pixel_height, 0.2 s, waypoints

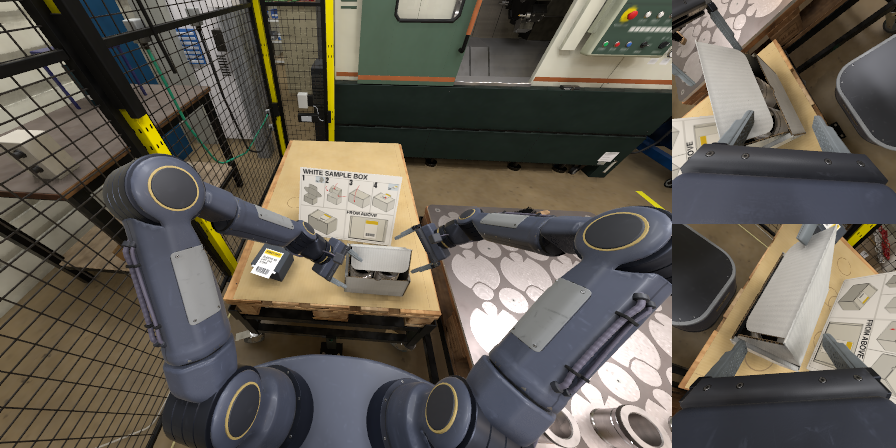R 237 624 426, -62 78 11, -38 -42 82, 110. L 45 623 357, 63 78 0, -53 43 -73, 85. Base. Head 5 48. Camera 952, 0 75 67, 100 0 0

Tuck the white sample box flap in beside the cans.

R406253328500500500500 L349270327500499501501 B500500500
